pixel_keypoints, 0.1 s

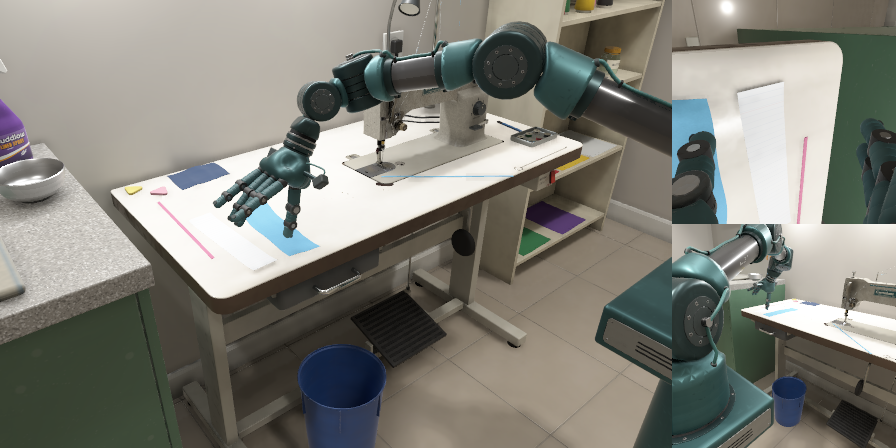R -134 -5 1059, -41 90 14, -66 -19 -73, 113, tips 0 -64 150, 35 94 137, 12 67 150, -12 67 150, -35 93 137. Camera 1365, 0 -87 -50

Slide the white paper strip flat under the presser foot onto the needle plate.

R455409500434496462426493540t500593487i500426520m500446506r500445506l500426519
